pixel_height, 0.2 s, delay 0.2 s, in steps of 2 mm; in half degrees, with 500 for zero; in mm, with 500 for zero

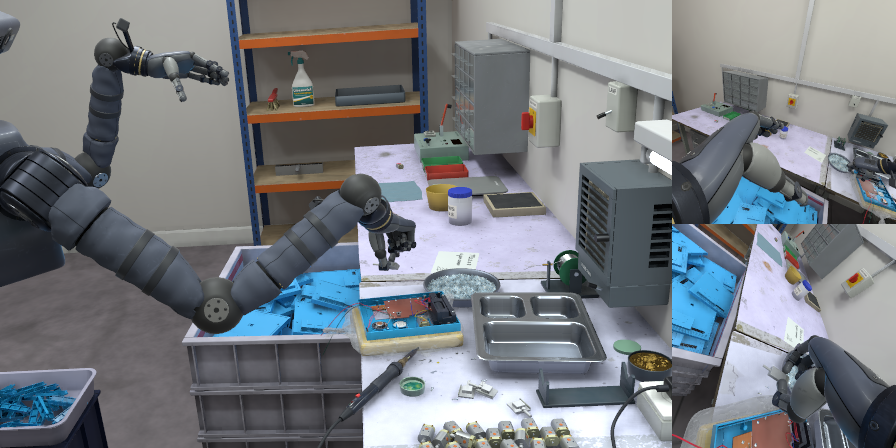R 76 536 1252, 14 99 4, 42 -9 90, 4, tips 18 33 107, 18 58 108, 6 45 63, -10 42 56, -22 42 51. L -310 198 1551, 64 61 -46, -72 29 -63, 96, tips 15 12 123, 21 -106 124, 4 -106 125, -13 -107 122, -28 -104 102. Camera 1369, -2 33 94, 100 7 0

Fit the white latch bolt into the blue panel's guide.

R395278417505556497496t500504497i501493497m500500501r500500500l500500500 L202084586500500500500
